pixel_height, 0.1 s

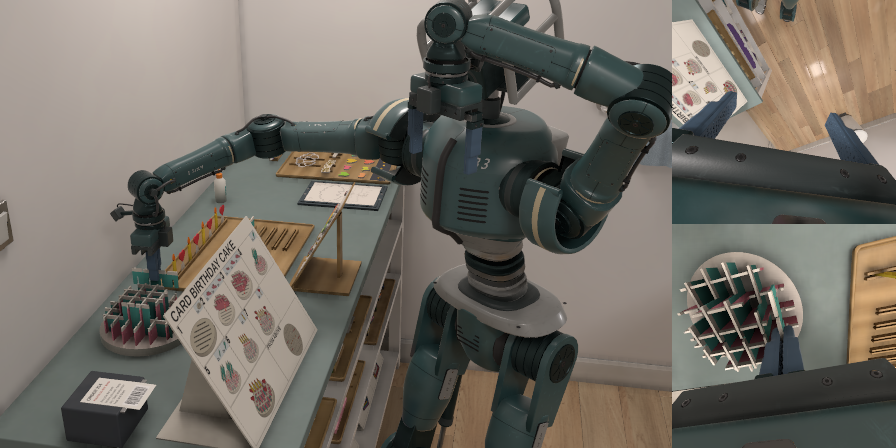R -410 891 1685, 0 100 0, 20 0 98, 2. L 162 461 1260, 0 100 0, 62 0 -79, 110. Base. Camera 1001, 0 42 91, 100 1 0

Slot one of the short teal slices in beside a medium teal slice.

R155276100501500499498 L441154540 B500500500
